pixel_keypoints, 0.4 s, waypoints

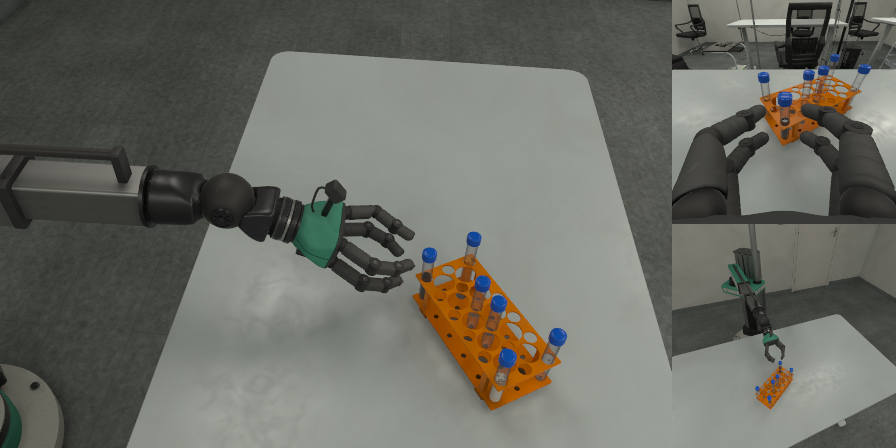R 87 45 861, 93 31 18, -9 70 -71, 39, tips 18 -27 147, 18 27 147, -18 27 147, -18 -27 147. Camera 745, 0 -70 -72

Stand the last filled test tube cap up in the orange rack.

R426496499511506495507556492t500500500i500500500m500500500r500500500
